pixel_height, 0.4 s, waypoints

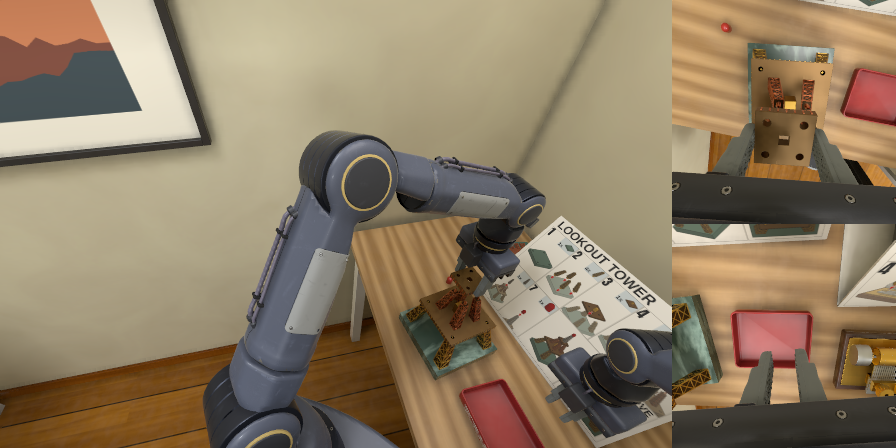R 404 620 153, 0 100 0, 33 0 -94, 21. L 288 546 378, 0 100 0, 34 0 -94, 55. Base. Camera 801, 0 71 71, 100 0 0

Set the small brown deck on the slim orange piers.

R560406181 L470286235500497500490
